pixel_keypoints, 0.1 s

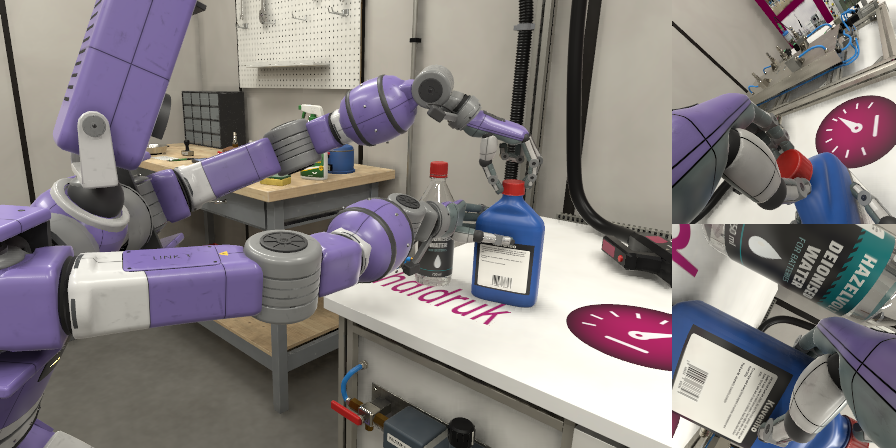R 305 18 944, 98 20 -4, 10 -27 96, 57, tips 15 7 124, 21 80 125, 4 79 125, -12 78 122. L 315 -74 912, 26 92 29, -94 17 30, 31, tips 24 -23 124, 24 -70 125, 5 -67 125, -10 -42 57. Camera 393, 0 -96 -26

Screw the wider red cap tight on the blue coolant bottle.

R599494500667520509659507494t499537492i500484498m500487497r500493499 L662339500665440500686435497t490467488i497516496m501515494r500499499
